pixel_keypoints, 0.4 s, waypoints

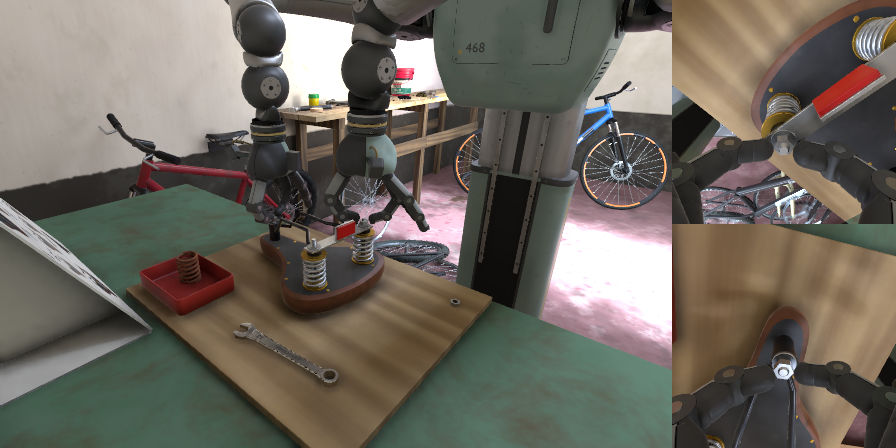R -116 -9 722, -1 92 40, 42 -36 84, 13, tips 0 -16 129, 23 96 135, 0 15 131, -23 93 136. L 45 -2 635, 0 91 41, -100 0 -1, 13, tips 0 16 129, 23 -93 136, 0 -15 131, -23 -91 138. Base. Camera 368, 0 -92 -40

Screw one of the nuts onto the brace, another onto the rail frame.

R433396500435495506439489494t500502499i500507495m500495498r500510492 L529388499521499492532494506t500497499i500492494m500506498r500489491 B500500500
